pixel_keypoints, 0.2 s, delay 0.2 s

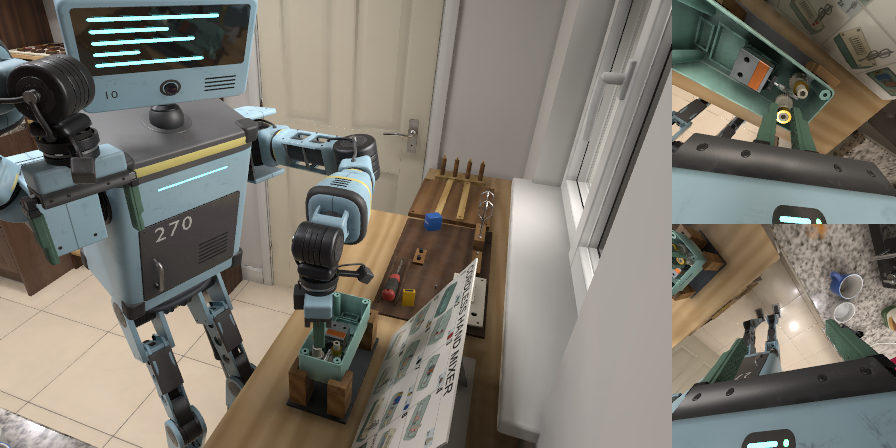R -340 19 642, -2 87 50, -66 37 -66, 110. L -32 213 859, -1 86 51, 0 51 -86, 19. Base. Camera 760, 2 -87 -50

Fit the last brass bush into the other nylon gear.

R239401500 L482602510482680519483669500 B500500500
